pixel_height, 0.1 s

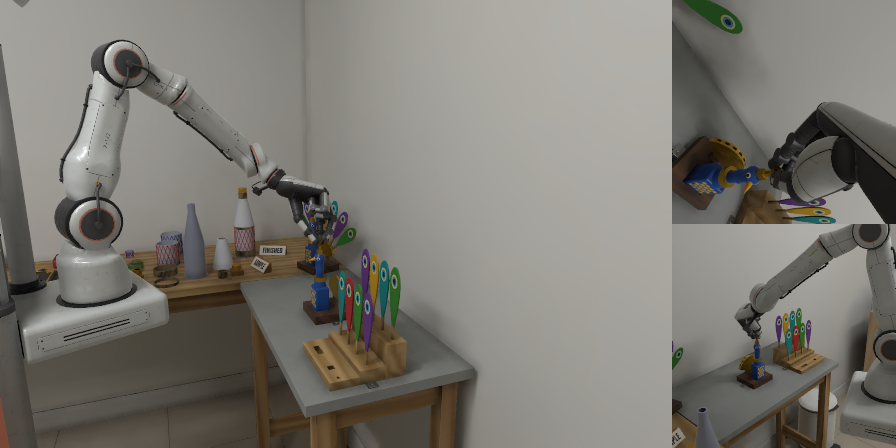R -48 339 1292, 29 86 -42, 91 -11 40, 0, tips 21 53 177, 35 72 179, 9 75 178, -15 61 79, -31 60 72. Base. Camera 578, 0 23 97, 100 0 0

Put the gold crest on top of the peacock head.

R318238234500500499500t503514495i497494497m499494497r500500500l501500500
